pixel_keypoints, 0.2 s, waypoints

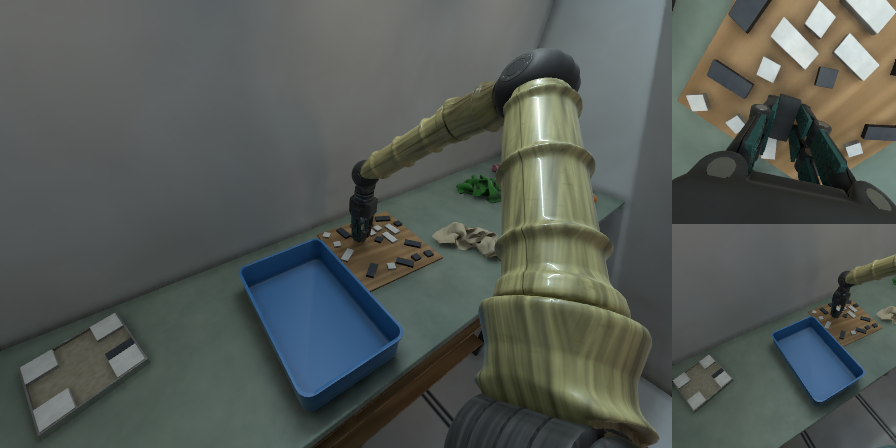R 89 31 1028, -1 80 61, 82 35 -45, 25. Base. Camera 707, 0 -80 -60

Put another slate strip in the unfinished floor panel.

R521454462515496463523502467
